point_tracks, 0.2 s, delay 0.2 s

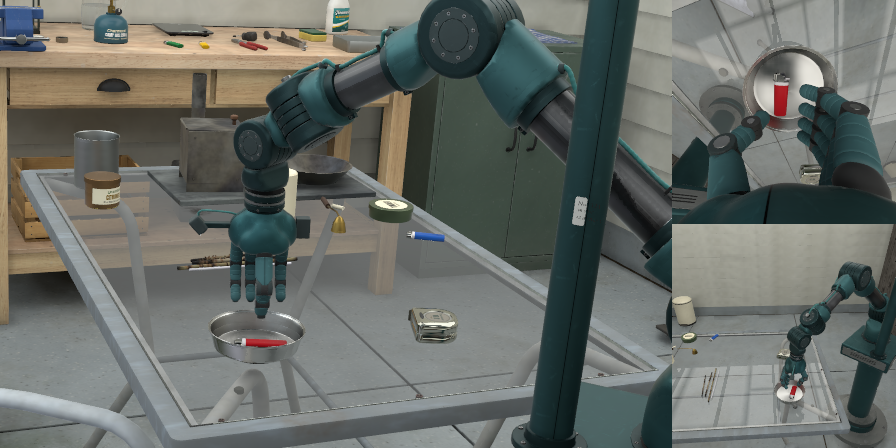R -115 111 1689, -7 93 35, -14 -36 92, 35, tips 0 -28 144, 35 25 146, 12 25 146, -12 26 147, -35 26 147. Camera 703, 8 -95 -29
0: (262.4, 222.7, 1.647)
1: (260.4, 304.7, 1.664)
2: (257.4, 289.3, 1.715)
3: (0.000, -0.028, 0.144)
4: (0.035, 0.025, 0.146)
5: (0.012, 0.025, 0.146)
6: (-0.012, 0.026, 0.147)
7: (-0.035, 0.026, 0.147)

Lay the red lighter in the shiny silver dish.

0: (312.2, 210.9, 1.592)
1: (290.0, 295.4, 1.613)
2: (286.6, 261.6, 1.686)
3: (0.000, -0.045, 0.144)
4: (0.035, 0.043, 0.146)
5: (0.012, 0.043, 0.146)
6: (-0.012, 0.043, 0.147)
7: (-0.035, 0.043, 0.147)
